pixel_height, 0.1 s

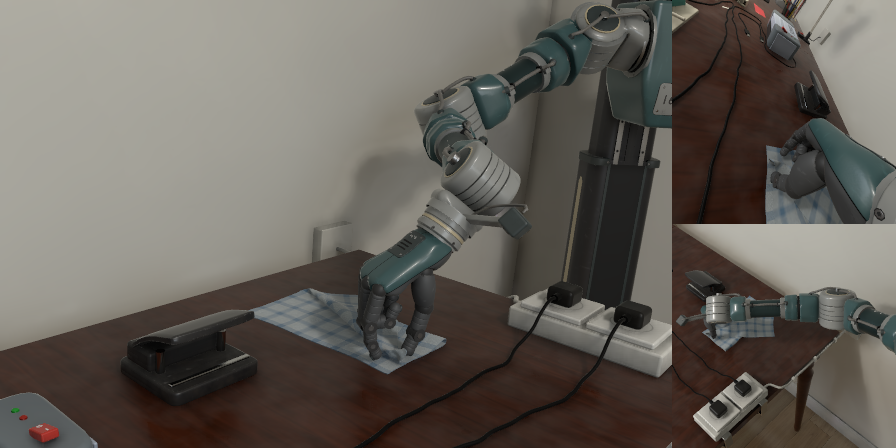R 88 346 737, -1 100 -2, -93 -1 -38, 15, tips 15 26 125, 15 68 126, 7 44 74, -10 40 66, -21 39 60. Camera 365, 2 26 96, 100 -6 0

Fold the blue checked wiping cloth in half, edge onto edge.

R391314050500500500503t500497500i500503500m500499499l500500500
